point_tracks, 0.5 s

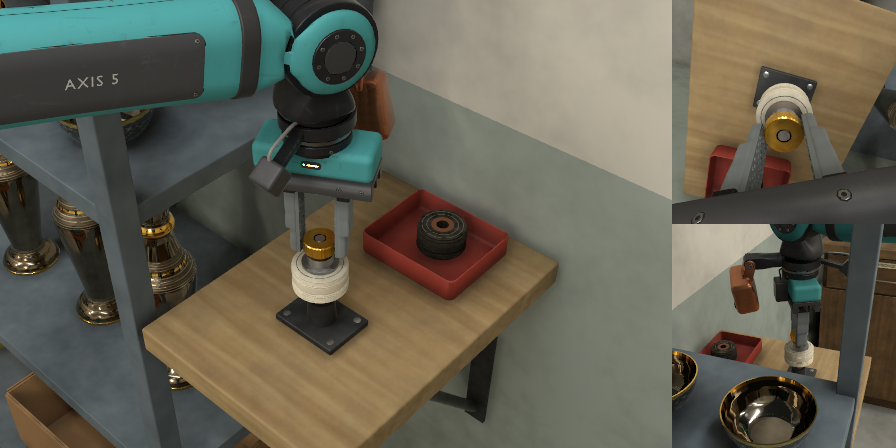R -16 15 910, 1 77 64, -97 -15 19, 33. Camera 708, -1 -77 -64
0: (316.4, 136.8, 0.834)
1: (345.6, 242.6, 0.905)
2: (292.9, 234.5, 0.915)

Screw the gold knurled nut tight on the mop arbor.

0: (316.9, 137.1, 0.833)
1: (326.0, 252.0, 0.895)
2: (312.9, 225.6, 0.925)
